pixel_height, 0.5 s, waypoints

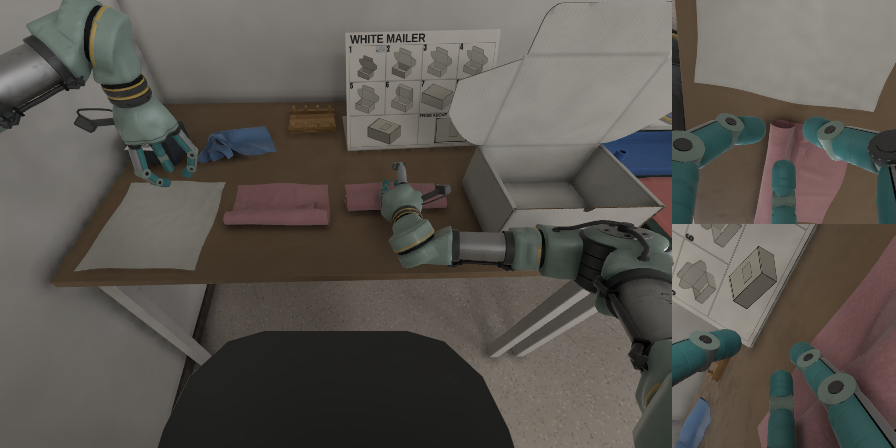R 143 492 541, 0 26 97, 0 97 -26, 31, tips 0 -41 145, 11 7 155, -15 6 155. L -319 378 446, 0 100 0, -64 -1 76, 31, tips 0 24 146, 20 -12 147, -20 -12 147. Base. Head 0 50. Camera 537, 0 77 64, 100 0 0

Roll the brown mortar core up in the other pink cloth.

R391177041500500500503t500500500i501505500m499502500 L172171159t500500500i500500500m500500500 B500500500
